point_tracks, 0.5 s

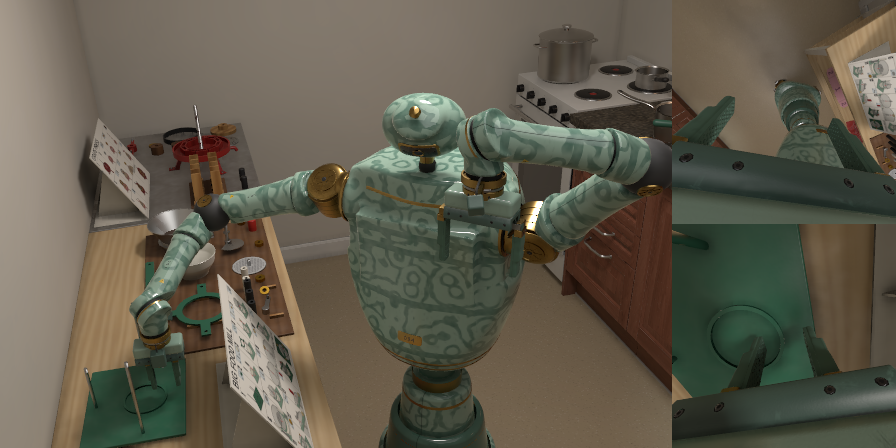R -405 376 1733, 6 88 47, 98 -13 12, 45. L 233 59 1188, 3 91 42, -86 -20 48, 110. Base. Camera 1168, -6 -88 -47
0: (156.3, 340.0, 1.676)
1: (151.3, 382.5, 1.729)
2: (178.8, 378.3, 1.737)
10: (481.8, 191.1, 1.137)
11: (440.8, 250.6, 1.219)
12: (516.4, 268.0, 1.156)
base: (0.000, 0.000, 0.000)

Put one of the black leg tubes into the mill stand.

0: (161.5, 278.3, 1.680)
1: (157.3, 318.5, 1.747)
2: (184.3, 316.3, 1.749)
10: (481.9, 190.9, 1.138)
11: (440.9, 250.4, 1.219)
12: (516.5, 267.8, 1.157)
